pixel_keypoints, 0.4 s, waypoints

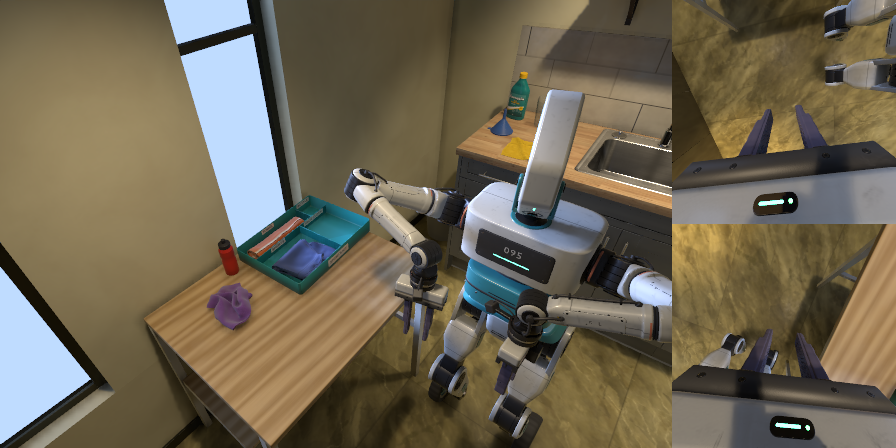R 223 300 1133, 0 87 49, -88 -24 41, 43. L 419 389 1005, 1 83 57, 68 -42 60, 43. Base. Camera 1132, -7 -78 -62

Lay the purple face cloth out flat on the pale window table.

R583610500589665500568654500 L679687499672721500661746500 B570500491
